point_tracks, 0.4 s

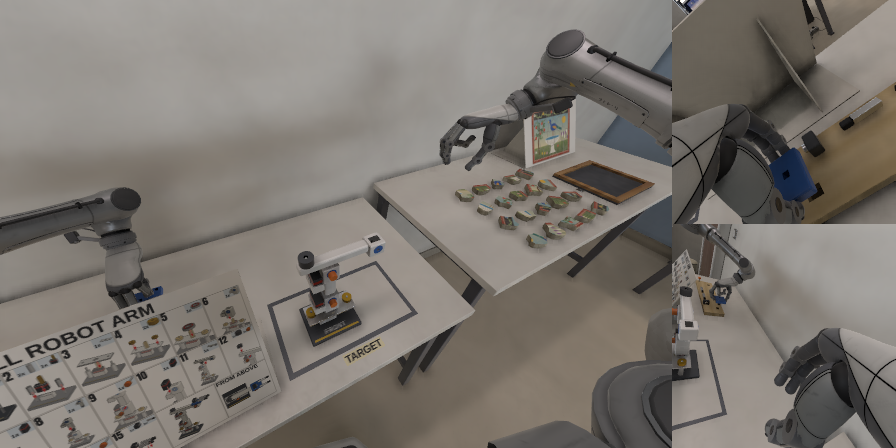R 308 -157 604, -23 82 53, -93 -34 12, 38, tips 14 23 134, 25 78 135, 7 77 136, -11 43 72. L -484 191 601, 1 76 65, -45 -58 68, 50, tips 13 -18 134, 25 -84 135, 7 -84 135, -11 -45 61. Base. Camera 632, 0 -75 -66
0: (484.5, 109.5, 0.541)
1: (469.4, 164.1, 0.600)
2: (446.4, 157.0, 0.607)
3: (0.014, 0.023, 0.134)
4: (0.025, 0.078, 0.135)
5: (0.007, 0.077, 0.136)
6: (-0.011, 0.043, 0.072)
10: (111.3, 268.9, 0.523)
11: (142.3, 288.8, 0.625)
12: (139.4, 311.1, 0.577)
13: (0.013, -0.018, 0.134)
14: (0.025, -0.084, 0.135)
15: (0.007, -0.084, 0.135)
16: (-0.011, -0.045, 0.061)
base: (0.000, 0.000, 0.000)

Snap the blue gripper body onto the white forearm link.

0: (484.5, 109.4, 0.540)
1: (469.3, 164.1, 0.600)
2: (446.4, 156.9, 0.607)
5: (0.007, 0.078, 0.136)
6: (-0.011, 0.043, 0.071)
10: (107.5, 261.0, 0.507)
11: (139.6, 284.9, 0.604)
12: (137.1, 302.6, 0.566)
13: (0.015, -0.047, 0.127)
14: (0.024, -0.068, 0.133)
15: (0.006, -0.069, 0.131)
16: (-0.011, -0.046, 0.060)
